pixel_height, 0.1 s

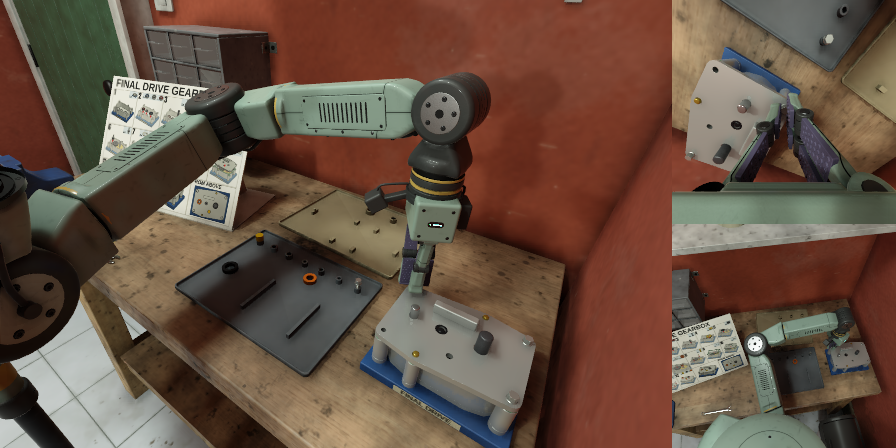R 130 335 380, 0 100 -1, 9 1 100, 6. Base. Camera 432, 2 54 84, 100 -4 0

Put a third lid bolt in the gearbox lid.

R415277097500500500511 B500500500
